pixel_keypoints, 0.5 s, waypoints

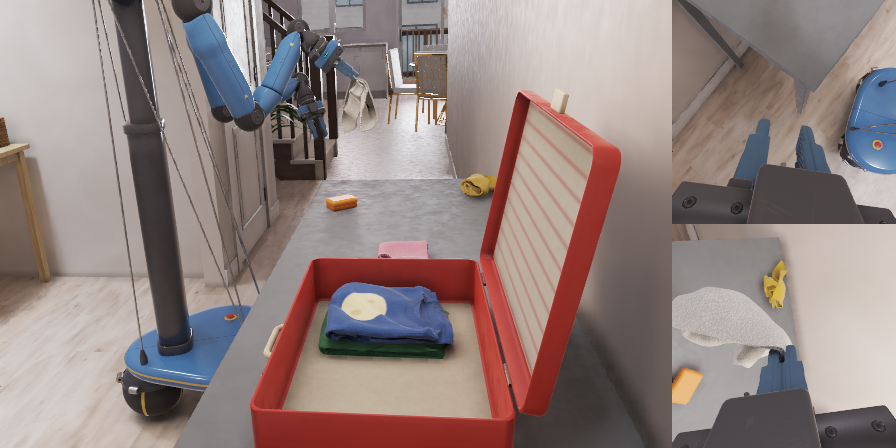R 57 -478 1942, 79 60 10, 60 -73 -34, 4. L -60 -342 2307, 36 92 -13, -91 32 -27, 30. Base. Camera 574, -4 -95 -32

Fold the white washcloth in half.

R488239507515278499518272500 L475323498483361483494358485 B500500500
